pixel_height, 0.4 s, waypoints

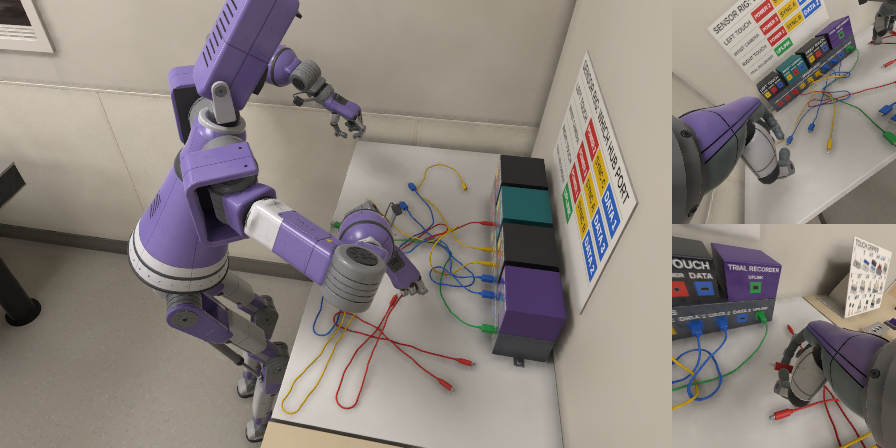R 160 962 778, 28 95 16, 49 0 -87, 0, tips 18 36 106, 21 56 107, 7 44 63, -10 42 56. L 21 852 1255, 17 98 -7, -92 19 34, 7, tips 17 -31 106, 18 -63 108, 6 -43 74, -10 -40 66. Base. Camera 1041, -2 69 72, 100 3 0

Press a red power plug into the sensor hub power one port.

R412284088500500500500t501509494i500490494m500501499r500501500 L350138188t500500500i500500500m500500500r500500500 B500500500
